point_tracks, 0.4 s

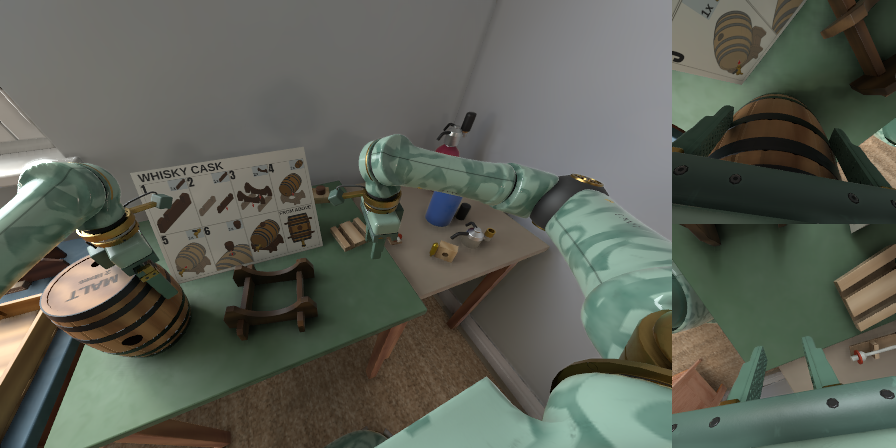R 85 49 512, 0 72 69, -14 -69 72, 42. L -366 102 460, 1 71 70, 74 47 -48, 110. Base. Head -23 44. Camera 1314, 0 -72 -70
0: (379.1, 203.1, 0.429)
1: (375.7, 254.8, 0.490)
2: (368.7, 234.5, 0.535)
10: (116.9, 232.9, 0.376)
11: (169.2, 292.3, 0.429)
12: (146.4, 255.9, 0.492)
base: (0.000, 0.000, 0.000)
head: (-0.405, 0.771)

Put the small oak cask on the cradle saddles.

0: (379.0, 203.2, 0.429)
1: (375.6, 254.9, 0.490)
2: (368.7, 234.5, 0.534)
10: (97.5, 232.7, 0.377)
11: (161.3, 285.2, 0.440)
12: (120.9, 261.6, 0.480)
